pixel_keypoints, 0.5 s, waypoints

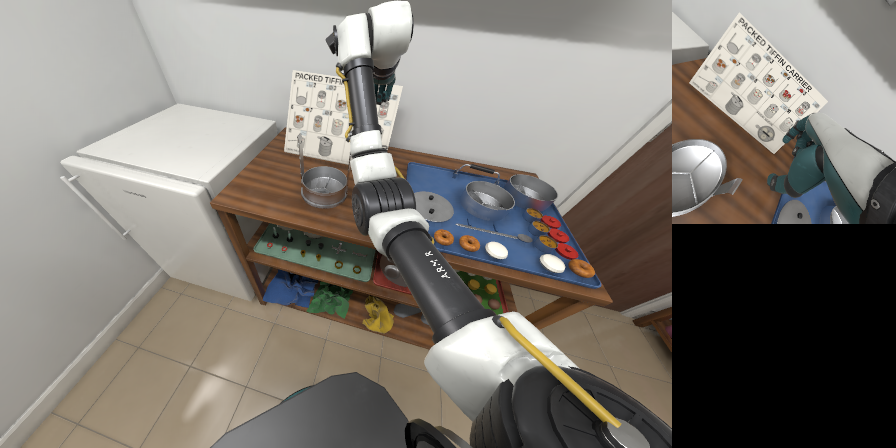R 85 -301 615, -4 63 78, 13 -77 63, 35, tips 15 12 124, 15 81 125, 6 44 74, -10 40 66, -21 39 59. Base. Head -25 40. Camera 507, 6 -68 -74

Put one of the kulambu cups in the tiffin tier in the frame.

R631230447603319467607309454t500500500i500500500m500500500r500500500l500500500 B500500500
